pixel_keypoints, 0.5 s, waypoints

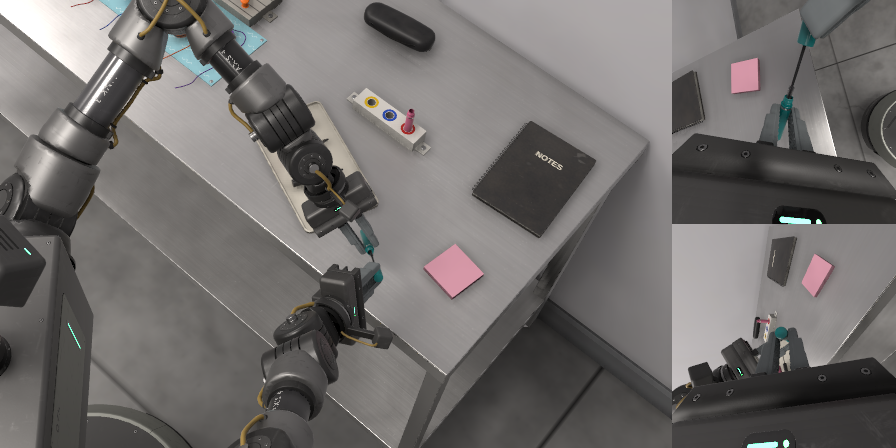R 57 81 1481, 48 -43 77, 11 90 43, 14. L 51 31 1570, 48 65 59, -85 50 13, 14. Camera 2326, 5 -49 -87

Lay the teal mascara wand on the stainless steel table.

R515630503545574511540588508 L484427520528492512537479515
